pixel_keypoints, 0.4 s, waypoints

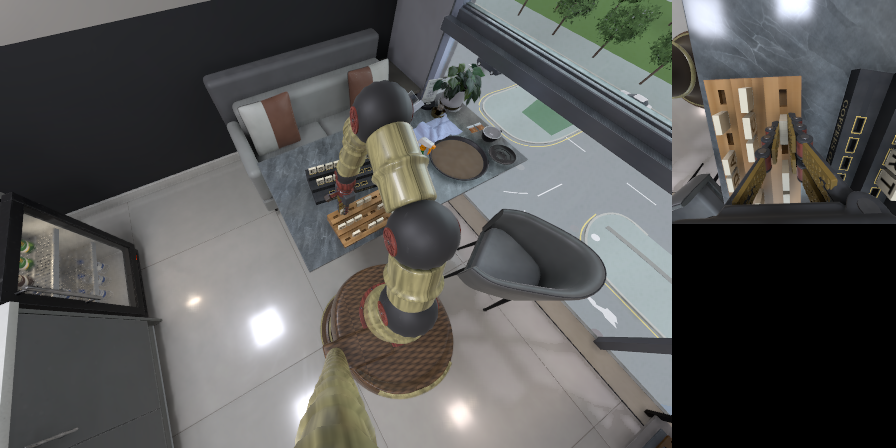R 38 -66 1073, 0 43 90, -50 -78 38, 11. Base. Camera 1017, 0 -43 -90

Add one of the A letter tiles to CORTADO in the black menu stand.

R508453478509476483506472478
